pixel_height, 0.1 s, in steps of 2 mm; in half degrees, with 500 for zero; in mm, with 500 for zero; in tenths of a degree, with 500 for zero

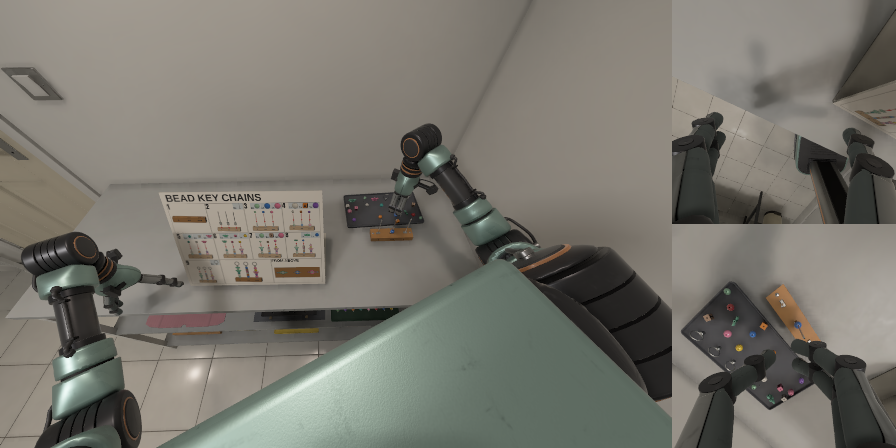R 201 552 466, 0 100 0, -51 0 -86, 16, tips 0 -17 146, 12 16 147, -12 16 147. L -512 610 199, 0 100 0, 90 0 44, 126, tips 0 75 145, 12 -74 147, -12 -74 147. Base. Camera 1486, 0 81 58, 100 0 0

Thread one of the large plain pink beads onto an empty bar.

R396193465500486500501t500500500i500500500m500500500 L147294438500500500500 B500500500
